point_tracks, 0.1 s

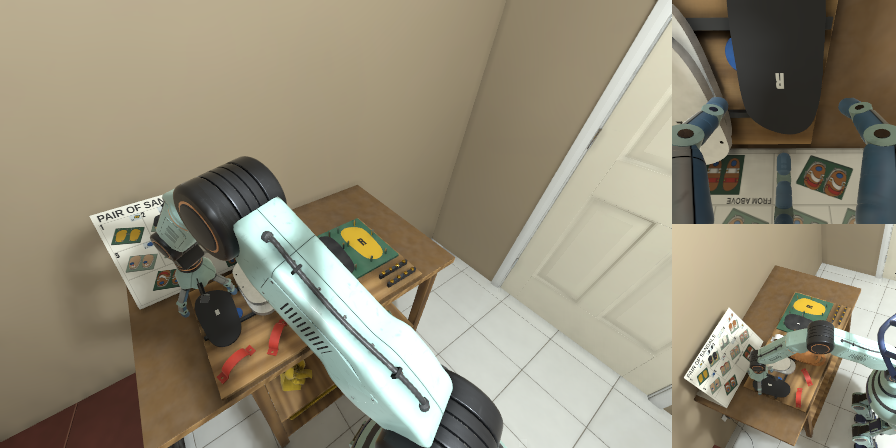R -375 193 793, -10 64 76, -99 -3 -11, 107, tips 0 -76 147, 65 37 147, -29 17 147. Base. Camera 737, 0 -76 -65
0: (193.0, 268.4, 0.702)
1: (227.9, 289.9, 0.800)
2: (182.0, 290.0, 0.786)
3: (0.000, -0.076, 0.147)
4: (0.065, 0.037, 0.147)
5: (-0.029, 0.017, 0.147)
base: (0.000, 0.000, 0.000)

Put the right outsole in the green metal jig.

0: (193.6, 268.5, 0.704)
1: (228.6, 289.6, 0.802)
2: (182.7, 290.5, 0.787)
4: (0.064, 0.037, 0.146)
5: (-0.029, 0.017, 0.146)
